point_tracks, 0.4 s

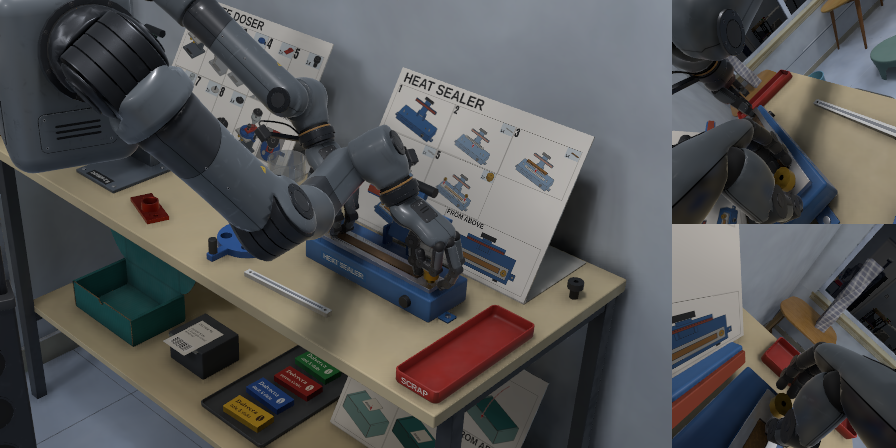R 157 80 1731, -2 87 50, 80 32 -52, 36, tips 17 21 123, 26 73 125, 6 73 125, -13 40 67. L -12 -5 1873, 0 86 51, -58 -41 70, 36, tips 17 -20 124, 26 -73 125, 6 -73 125, -13 -40 66. Base. Camera 1001, 2 -87 -50
0: (436.1, 207.8, 1.671)
1: (417.0, 266.1, 1.746)
2: (445.7, 277.7, 1.717)
3: (0.017, 0.021, 0.123)
4: (0.026, 0.073, 0.125)
5: (0.006, 0.073, 0.125)
6: (-0.013, 0.040, 0.067)
10: (328.5, 159.6, 1.812)
11: (319.4, 213.6, 1.893)
12: (337.7, 226.7, 1.854)
13: (0.017, -0.020, 0.124)
14: (0.026, -0.073, 0.125)
15: (0.006, -0.073, 0.125)
16: (-0.013, -0.040, 0.066)
base: (0.000, 0.000, 0.000)

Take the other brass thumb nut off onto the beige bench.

0: (436.6, 207.1, 1.672)
1: (425.4, 262.5, 1.755)
2: (438.1, 280.2, 1.709)
4: (0.026, 0.074, 0.125)
10: (330.4, 159.3, 1.812)
11: (329.8, 212.1, 1.896)
12: (329.5, 228.1, 1.848)
14: (0.026, -0.072, 0.125)
15: (0.006, -0.072, 0.125)
base: (0.000, 0.000, 0.001)
